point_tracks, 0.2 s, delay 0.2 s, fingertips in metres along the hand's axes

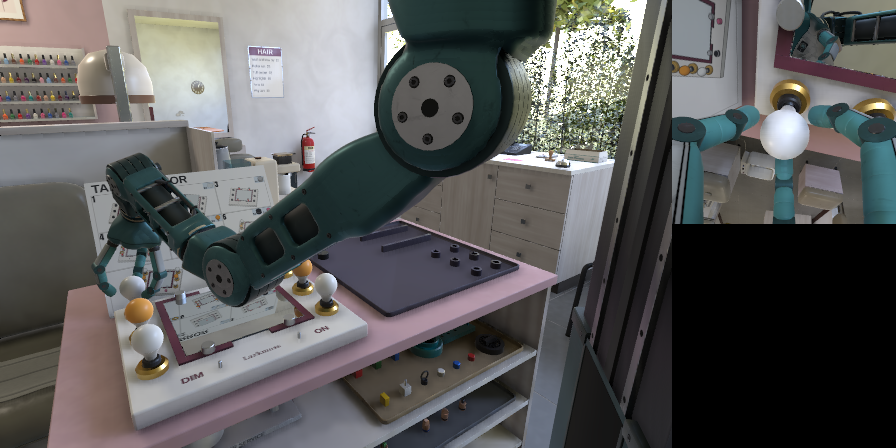R -398 121 746, -22 95 24, 22 29 -93, 52, tips 0 -34 152, 29 17 152, -30 17 152. Base. Camera 427, -2 -95 -30
0: (137.2, 227.2, 0.717)
1: (135.8, 277.5, 0.779)
2: (125.7, 293.8, 0.712)
3 thumb: (0.000, -0.034, 0.152)
4 index: (0.029, 0.017, 0.152)
5 middle: (-0.030, 0.017, 0.152)
base: (0.000, 0.000, 0.000)

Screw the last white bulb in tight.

0: (137.6, 225.1, 0.732)
1: (125.9, 279.5, 0.772)
2: (137.3, 291.3, 0.722)
4 index: (0.029, 0.016, 0.152)
